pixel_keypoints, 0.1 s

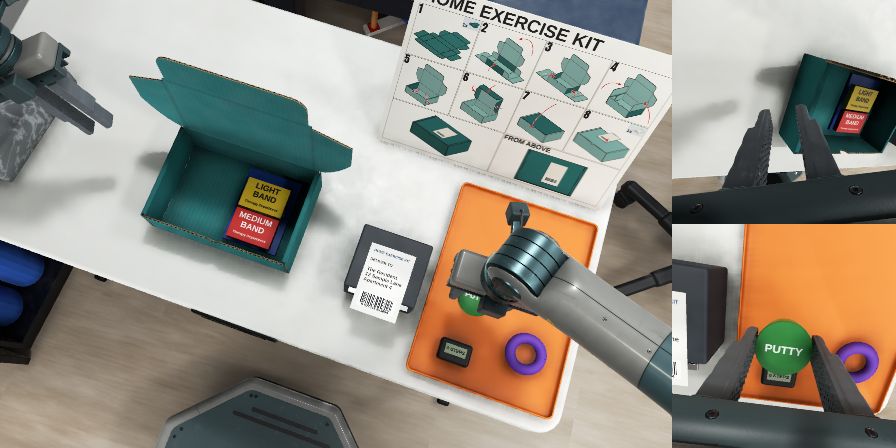R 221 117 938, 0 26 96, 94 32 -9, 57. L -382 -163 944, 40 38 84, 91 -23 -34, 26. Base. Camera 1767, 0 -27 -96

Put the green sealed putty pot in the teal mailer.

R658588495620598495658617496 L199281500 B500500500
